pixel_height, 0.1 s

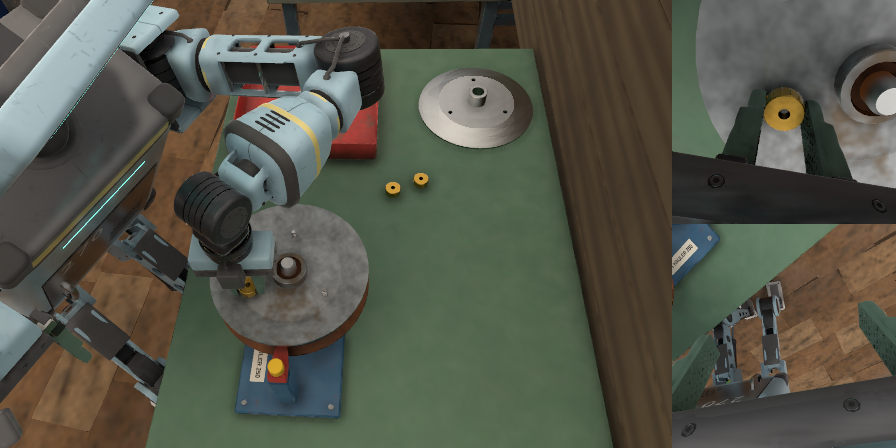R -329 527 143, 0 100 0, -49 0 -87, 110. L -177 733 373, 0 100 0, 100 0 -1, 29. Base. Camera 882, -5 84 55, 100 6 0

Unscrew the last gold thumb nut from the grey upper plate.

R034403355 L247284149500444500471
